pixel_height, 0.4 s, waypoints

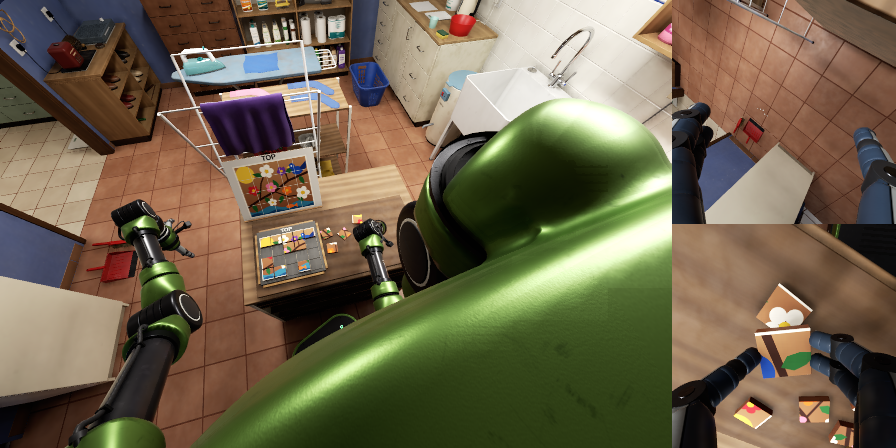R 165 910 406, 4 100 4, -68 5 -73, 43, tips 0 -30 145, 12 31 147, -12 31 147. L -592 774 358, -29 88 38, 53 48 -70, 126, tips 0 75 145, 12 -74 147, -12 -74 147. Base. Head -37 61. Camera 987, 0 88 48, 100 0 0

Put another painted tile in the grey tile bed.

R338240077507439497485t500510498i500492499m500493499 L179238214500500500500 B500500500 E500500
